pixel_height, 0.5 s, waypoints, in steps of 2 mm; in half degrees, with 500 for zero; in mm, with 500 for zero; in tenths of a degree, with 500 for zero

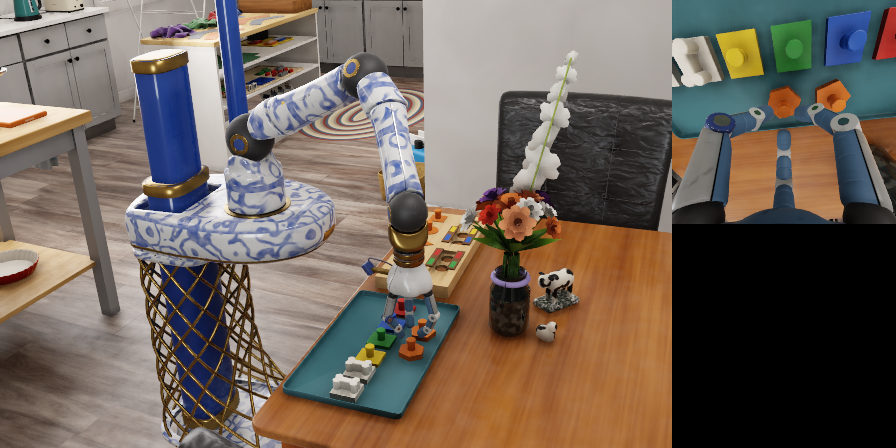R 101 803 1283, 1 100 1, 87 -1 49, 29, tips 0 -22 147, 19 11 146, -19 11 146. Base. Camera 1604, -2 41 91, 100 6 0

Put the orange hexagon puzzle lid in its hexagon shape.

R410334392500500500499t500502500i499499500m501499500 B500500500
